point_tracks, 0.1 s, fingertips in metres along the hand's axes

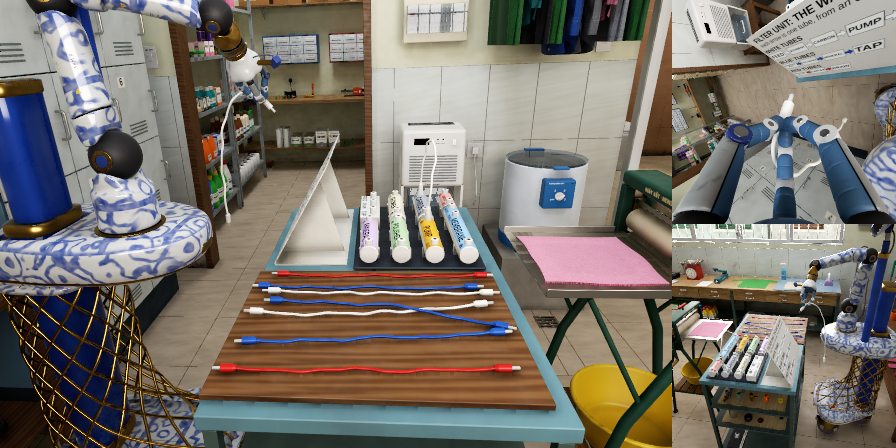R -197 -336 1204, 25 45 86, -64 74 -20, 0, tips 0 -8 148, 5 3 146, -7 6 148. Base. Camera 1345, -4 -93 -37
0: (240.5, 61.0, 1.101)
1: (262.5, 92.8, 1.206)
2: (257.3, 98.0, 1.202)
3 thumb: (0.000, -0.008, 0.148)
4 index: (0.005, 0.003, 0.146)
5 middle: (-0.007, 0.006, 0.148)
base: (0.000, 0.000, 0.000)

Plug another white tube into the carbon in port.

0: (240.5, 60.8, 1.101)
1: (262.5, 92.8, 1.206)
2: (257.3, 97.9, 1.202)
3 thumb: (0.000, 0.000, 0.144)
4 index: (-0.002, -0.001, 0.143)
5 middle: (0.002, -0.001, 0.142)
base: (0.000, 0.009, 0.001)
